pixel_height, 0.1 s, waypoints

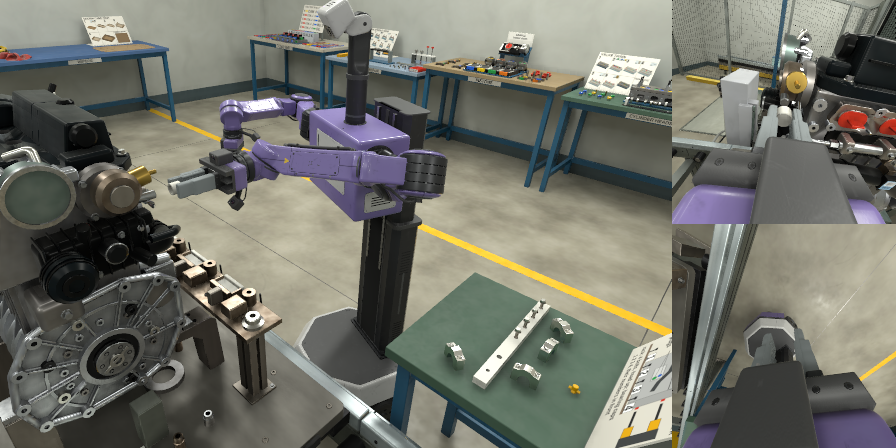R -354 648 1553, 0 100 0, 7 0 100, 30. L -284 358 761, -69 0 -72, -72 0 69, 20. Base. Camera 823, 2 49 87, 100 -3 0

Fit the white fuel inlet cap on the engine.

R235168175499501501499 L169189465500500500480 B500500500
